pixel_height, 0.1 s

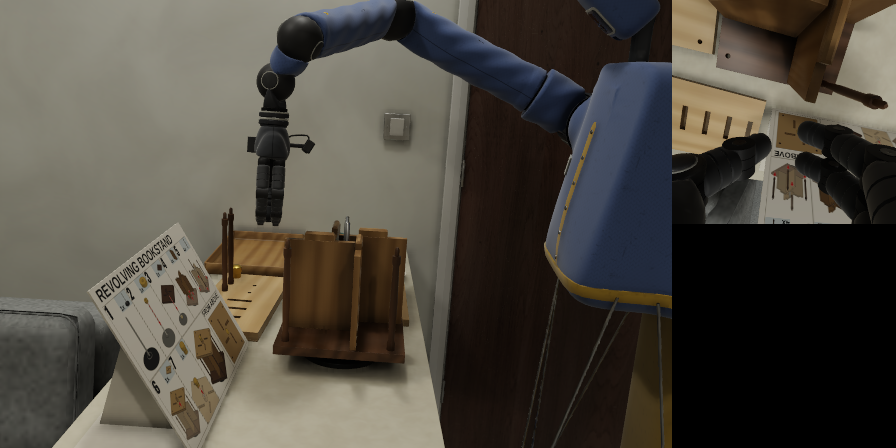R -126 287 1243, -3 100 -9, 10 -9 -99, 22, tips 0 -23 177, 15 21 178, -15 21 178. Base. Camera 581, 1 24 97, 100 -4 0

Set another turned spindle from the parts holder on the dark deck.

R260210289501514499499t500500500i500500500m500500500 B500500500
